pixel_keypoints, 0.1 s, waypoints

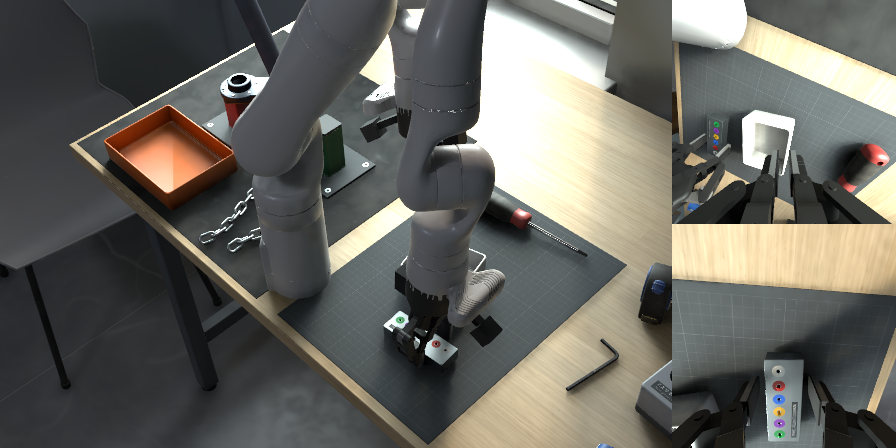R 128 156 1180, 3 67 74, -69 55 -47, 53. L 138 -40 1259, 13 87 47, 45 -48 76, 11. Camera 981, -8 -70 -71

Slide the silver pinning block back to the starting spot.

R600566481611627483576677481 L587342500
